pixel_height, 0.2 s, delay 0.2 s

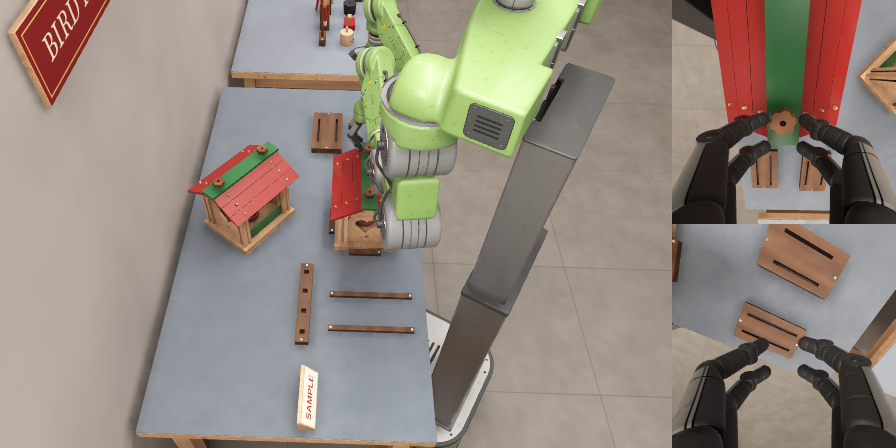R 135 1054 1408, 0 100 0, -42 0 91, 32, tips 18 -24 146, 18 24 146, -18 24 147, -18 -24 146. L 103 1023 1102, 0 100 -1, -100 0 2, 32, tips 18 24 147, 18 -24 146, -18 -23 146, -18 23 147. Base. Camera 1254, 1 78 62, 100 -1 0

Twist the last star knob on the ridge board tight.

R374082200500500500501t500500500i500500500m500500500r500500500 L363144230500394500501t500501500i500500500m500500500r500500500 B500500500
